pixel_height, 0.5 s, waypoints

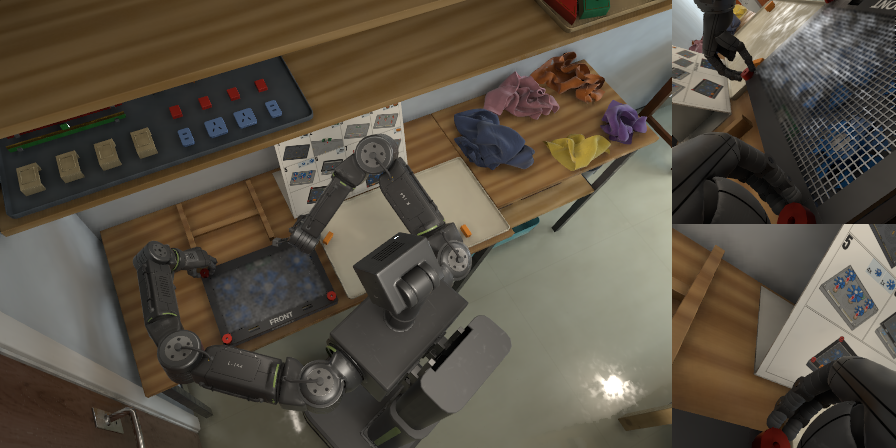R -46 1308 657, 0 100 0, 3 0 100, 21, tips 13 22 104, 20 55 105, 5 57 105, -9 36 47, -18 36 43. L -328 1308 530, 0 100 0, -88 0 -48, 22, tips 13 -23 105, 20 -56 106, 6 -58 105, -9 -36 47, -18 -35 43. Base. Camera 1362, 4 88 47, 100 -4 0

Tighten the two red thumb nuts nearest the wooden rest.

R302234055499393500515t499492500i500507500m500507500r500498504l500499504 L203271056499404501513t500507500i500493500m500494500r500503504l500501505
